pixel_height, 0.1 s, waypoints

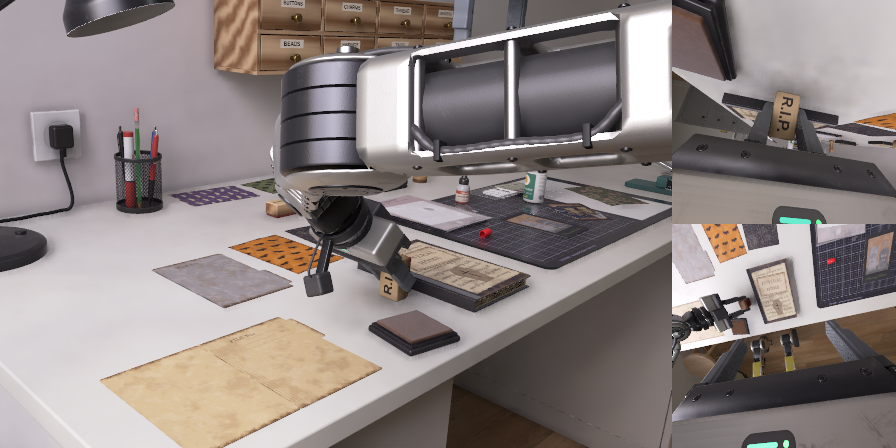R 200 21 917, 0 100 0, 70 0 71, 110. L 89 313 821, 52 68 51, -70 0 72, 31. Camera 343, 1 29 96, 100 -5 0

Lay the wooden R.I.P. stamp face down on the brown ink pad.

L394262049496503508469
